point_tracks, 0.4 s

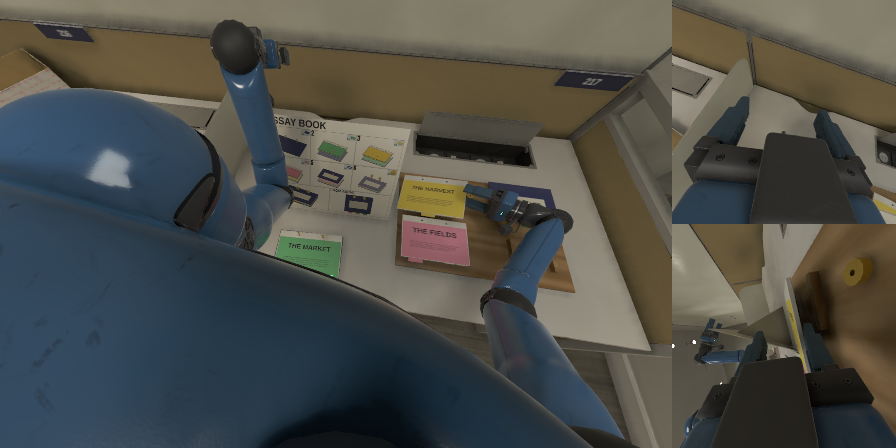R 423 -93 724, -76 -40 51, 27 52 81, 54. L -179 -421 572, -4 -54 84, 100 -4 2, 94. Base. Head 32 65. Camera 1457, 0 -42 -91
0: (508.6, 207.8, 0.663)
1: (468.1, 186.8, 0.695)
2: (463.5, 201.1, 0.754)
10: (252.1, 53.6, 0.471)
11: (287.3, 57.5, 0.573)
12: (242.4, 58.6, 0.571)
base: (0.000, 0.000, 0.000)
head: (0.557, 1.132)

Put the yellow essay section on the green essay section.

0: (509.4, 207.5, 0.660)
1: (467.2, 191.2, 0.711)
2: (465.5, 196.2, 0.731)
10: (252.0, 53.6, 0.471)
11: (287.3, 57.5, 0.573)
12: (242.3, 58.6, 0.571)
